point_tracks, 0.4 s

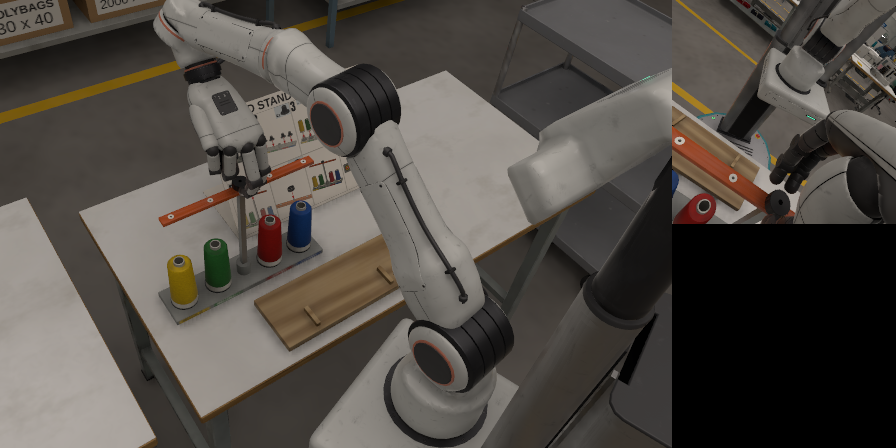R -179 -90 1179, -8 70 71, 60 60 -52, 36, tips 21 38 177, 34 94 179, 9 96 178, -14 58 87, -31 56 79. Base. Camera 1890, 8 -67 -74
0: (238.4, 124.2, 1.093)
1: (233.0, 167.2, 1.194)
2: (248.4, 183.9, 1.164)
3: (0.021, 0.038, 0.177)
4: (0.034, 0.094, 0.179)
5: (0.009, 0.096, 0.178)
6: (-0.014, 0.058, 0.087)
7: (-0.031, 0.056, 0.079)
base: (0.000, 0.000, 0.000)

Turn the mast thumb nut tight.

0: (235.4, 125.8, 1.091)
1: (226.7, 173.5, 1.183)
2: (254.4, 178.7, 1.176)
3: (0.021, 0.039, 0.177)
4: (0.033, 0.095, 0.178)
5: (0.009, 0.095, 0.178)
6: (-0.014, 0.057, 0.091)
7: (-0.030, 0.056, 0.082)
